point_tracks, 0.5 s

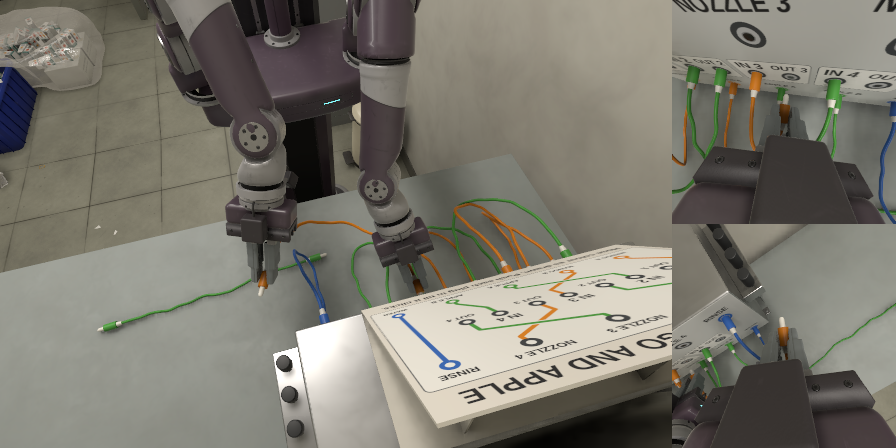R -115 78 565, -5 90 43, -99 -11 11, 14. L 154 111 674, 37 82 44, -93 35 13, 14. Base. Camera 1625, -4 -49 -87
0: (260.9, 202.5, 0.514)
1: (274.0, 273.0, 0.563)
2: (253.4, 270.3, 0.567)
10: (397.0, 230.3, 0.621)
11: (406.9, 283.9, 0.676)
12: (424.1, 278.0, 0.671)
base: (0.000, 0.000, 0.000)

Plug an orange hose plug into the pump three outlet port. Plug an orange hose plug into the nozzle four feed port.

0: (260.7, 202.4, 0.514)
1: (269.5, 272.3, 0.564)
2: (257.4, 270.8, 0.567)
10: (397.2, 232.2, 0.620)
11: (410.7, 284.6, 0.674)
12: (420.8, 281.1, 0.671)
